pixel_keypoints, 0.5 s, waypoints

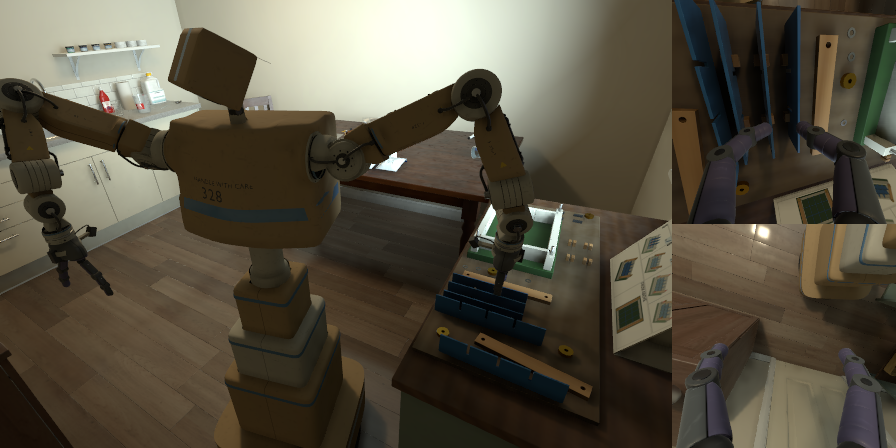R -651 163 937, 6 87 50, 95 10 -29, 126, tips 0 -74 146, 0 74 147. L 424 152 923, 19 73 66, 50 -65 57, 28, tips 0 22 146, 0 -22 146. Base. Camera 713, -6 -87 -49

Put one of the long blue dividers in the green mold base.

R233533503232583502274596502 L668539503665574505660598500t500500500i500500500 B525493500
